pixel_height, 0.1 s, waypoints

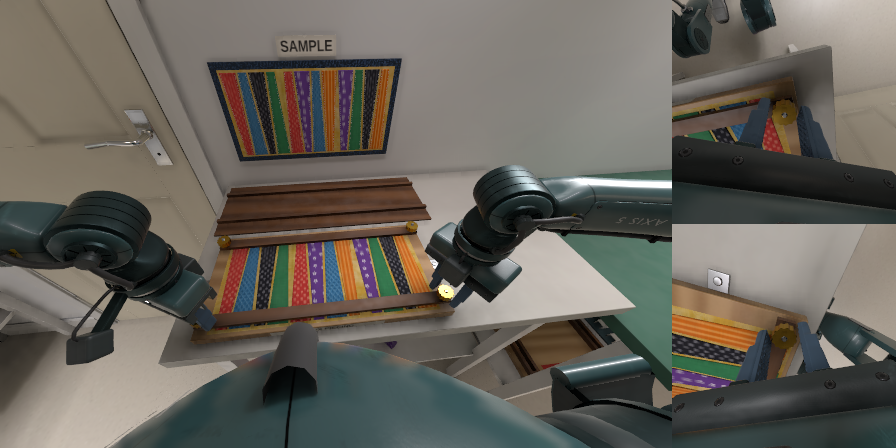R 197 369 199, 0 100 0, 58 0 -81, 33. L -228 369 152, 0 100 0, -94 0 34, 33. Base. Head -8 45. Camera 415, 0 71 71, 100 0 0

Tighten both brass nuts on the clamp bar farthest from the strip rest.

R445290047500414500500 L197317047500414500500 B500500500 E500498
